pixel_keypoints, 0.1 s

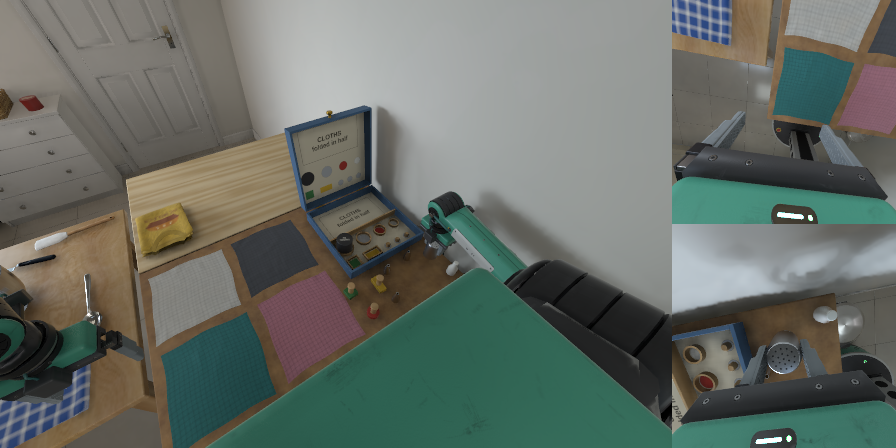R 332 75 878, 15 58 80, 51 65 -56, 47. L -408 255 443, 0 66 76, 85 -40 35, 110. Base. Head -31 49. Camera 1578, 0 -66 -75

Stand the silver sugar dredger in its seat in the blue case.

R600490478588513478601531483 L202692500304689500216756500
